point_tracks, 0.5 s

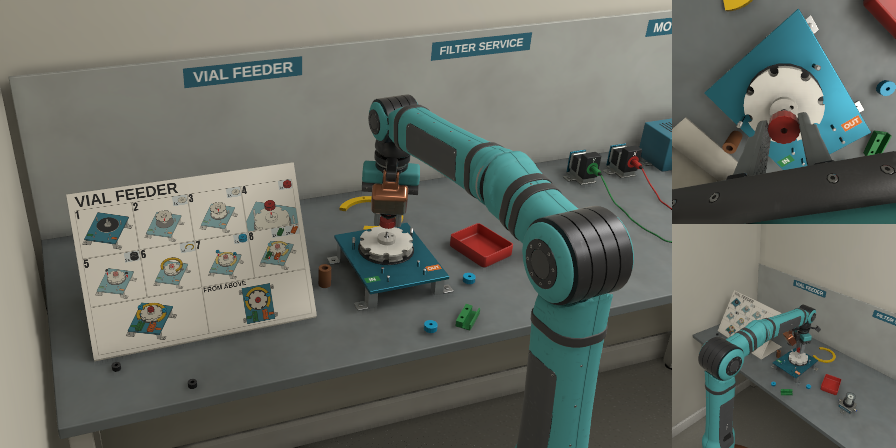R 105 -10 1696, -3 85 53, 100 7 -6, 32. Camera 1012, 2 -85 -53
0: (390.6, 166.0, 1.632)
1: (374.0, 217.4, 1.697)
2: (399.7, 219.1, 1.694)

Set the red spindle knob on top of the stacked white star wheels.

0: (390.4, 169.4, 1.639)
1: (376.6, 220.8, 1.704)
2: (397.7, 222.1, 1.701)
